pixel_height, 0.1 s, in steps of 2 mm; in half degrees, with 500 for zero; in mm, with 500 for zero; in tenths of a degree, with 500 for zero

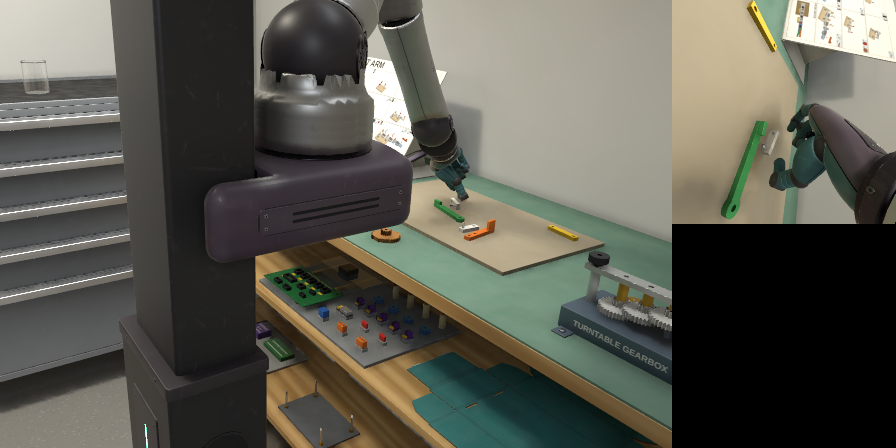R 286 417 1292, 58 81 7, -12 0 99, 29, tips 16 16 107, 16 78 107, 7 43 74, -10 40 66, -21 39 60. Base. Camera 1301, 1 36 93, 100 -4 0

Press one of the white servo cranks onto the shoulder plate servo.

R458194442500500500501t500500500i500500500m500500500l500500499 B500500500
